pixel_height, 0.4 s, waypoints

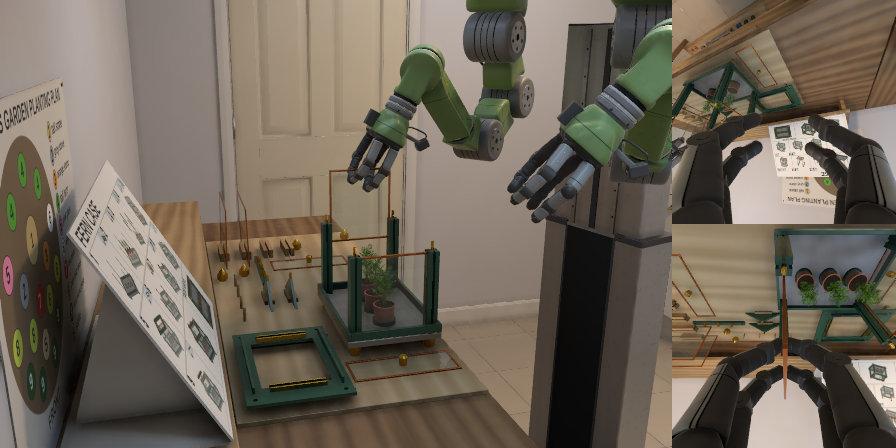R 48 277 1296, -48 87 -12, 26 0 -97, 0, tips 18 -5 145, 18 7 146, -18 7 146, -18 -5 146. L 264 216 889, -63 76 12, -19 0 -98, 52, tips 18 34 147, 18 -33 146, -18 -33 146, -18 34 146. Base. Camera 550, 0 27 96, 100 1 0

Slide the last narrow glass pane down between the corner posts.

R360211208500500500500t500527482i500460469m500459467r500541468 L527198334500500500501t500499499i500500500m500500500r500500500 B500500500
